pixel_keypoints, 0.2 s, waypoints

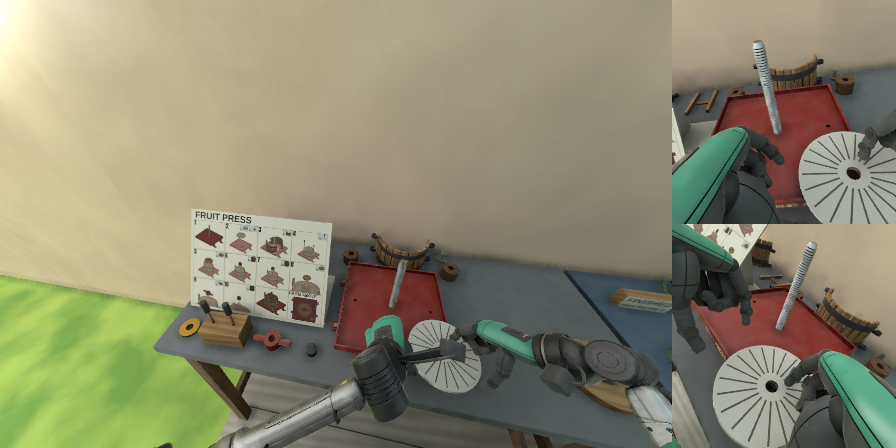R 280 288 472, -28 82 50, -37 -58 73, 49, tips 15 3 124, 15 91 125, 6 43 74, -10 40 66, -21 39 60. L 151 266 478, 47 68 56, 9 60 -80, 44, tips 15 -6 125, 15 -87 125, 6 -43 74, -10 -40 66, -22 -39 60. Base. Camera 624, 0 -80 -60

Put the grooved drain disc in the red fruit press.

R682640515653717504627662518t500500500i501500500m500500500l500500500 L550648501573705506564664496t500499500i500500500m500500500r500500500l500500500
